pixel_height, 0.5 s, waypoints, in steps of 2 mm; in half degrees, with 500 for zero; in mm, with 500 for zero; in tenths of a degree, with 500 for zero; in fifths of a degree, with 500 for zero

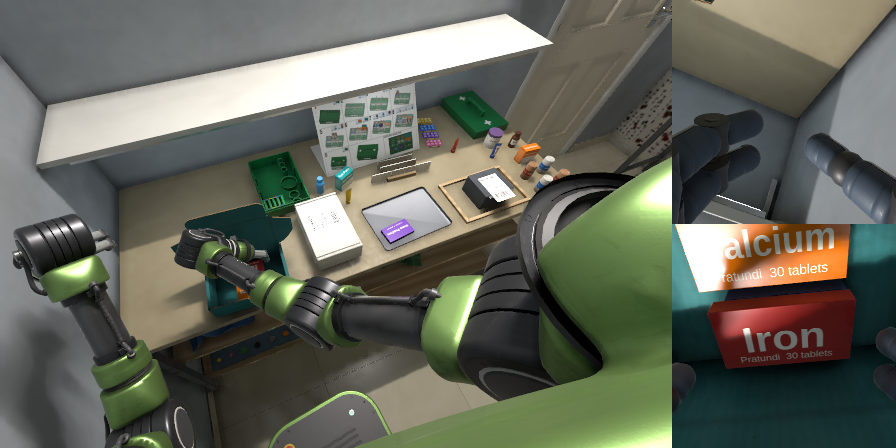R -266 835 432, -7 97 23, -95 0 -30, 104, tips 0 -61 145, 12 60 146, -12 60 147. L -519 588 340, -21 76 61, -80 22 -56, 25, tips 0 21 145, 12 -20 147, -12 -21 147. Base. Head -28 55. Camera 1710, 0 82 57, 100 0 0

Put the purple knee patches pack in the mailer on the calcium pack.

R282249460499489503507t500497500i500503500m500503500 L094249561500500500501t500499500i500499501m500500500 B500500500
